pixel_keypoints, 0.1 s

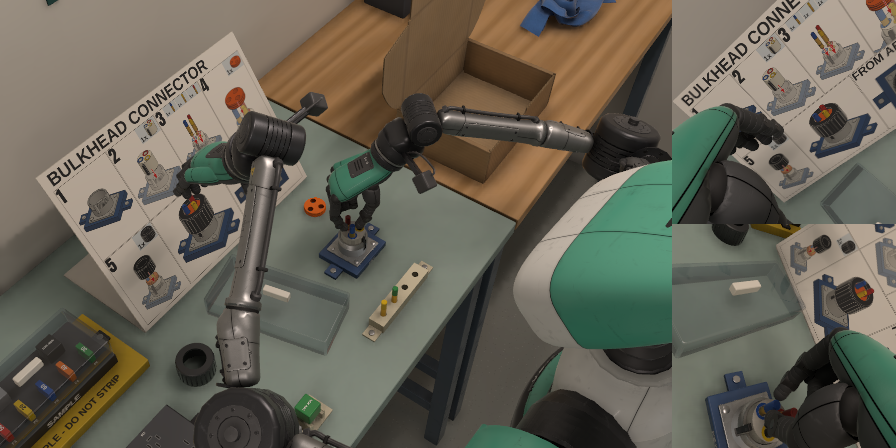R 26 -1 1298, 0 65 76, -98 14 -12, 3, tips 15 35 124, 16 60 125, 7 45 63, -10 43 56, -22 41 51. L -148 -32 1117, 0 64 76, 78 48 -40, 96, tips 15 12 123, 21 -106 124, 4 -106 125, -13 -107 122, -28 -104 102. Camera 1079, 0 -64 -77

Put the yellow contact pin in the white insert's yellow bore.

R521417479527493481510497480t500496500i500503500m500500503r500498503l500499502 L386373500
